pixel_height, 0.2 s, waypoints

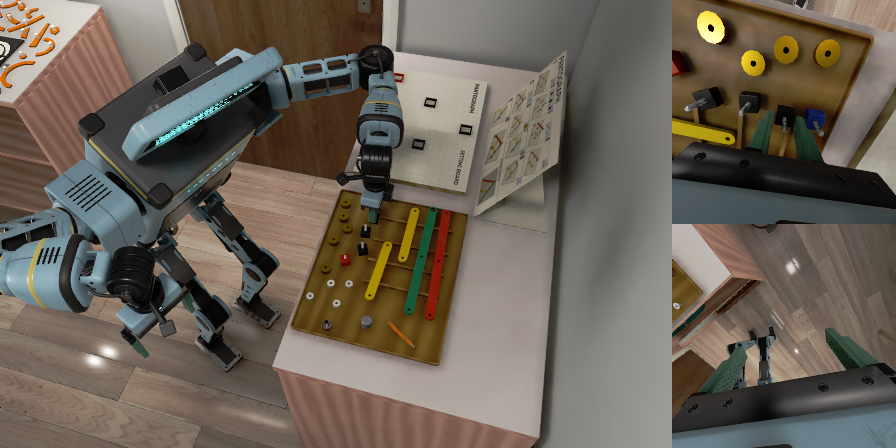R -373 1003 494, 0 100 0, -62 0 -78, 110. L 56 1200 918, -1 100 -1, 30 1 95, 29. Base. Camera 1239, -3 80 59, 100 4 0

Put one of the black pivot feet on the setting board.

R165327236 L373214029500500500500 B500500500
